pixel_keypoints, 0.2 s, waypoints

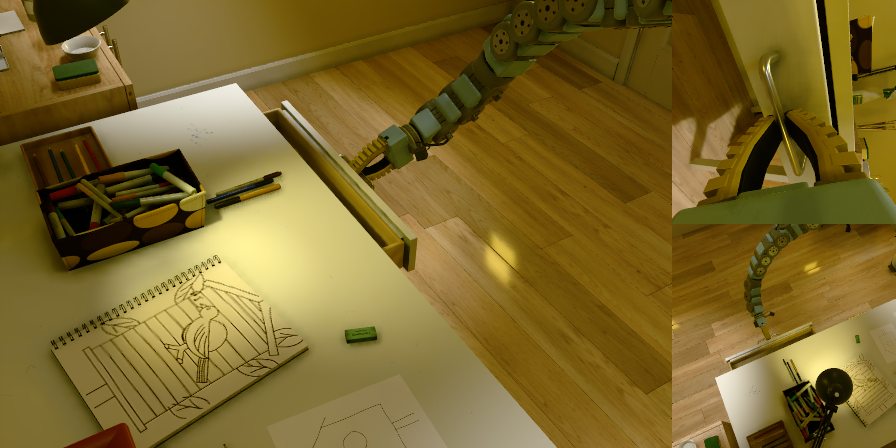R 42 -110 1533, -83 55 -12, -29 -61 -74, 5. Camera 947, -1 -75 -66

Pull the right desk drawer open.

R580371512538418510536409513
